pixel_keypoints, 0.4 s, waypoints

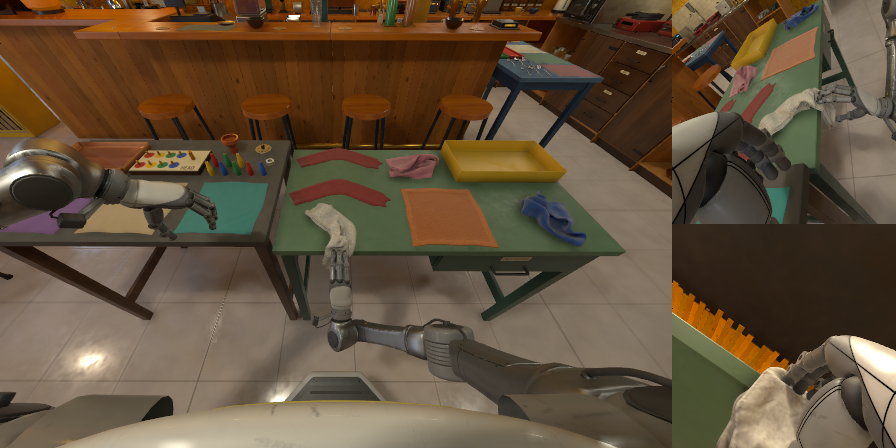R 1 130 759, -1 -78 63, 0 -63 -78, 93, tips 10 -4 134, 25 106 135, 7 105 134, -12 106 132. L -342 13 530, 0 64 77, -87 38 -32, 69, tips 12 -8 134, 25 -94 135, 7 -93 135, -11 -94 131. Base. Head 0 50. Camera 1415, 0 -64 -77

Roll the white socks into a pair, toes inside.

R499588537499553538499525533t499494499i500507499m500509501r500506499 L327449505334518502377495506t500500500i500500500m500500500r500500500 B500500500
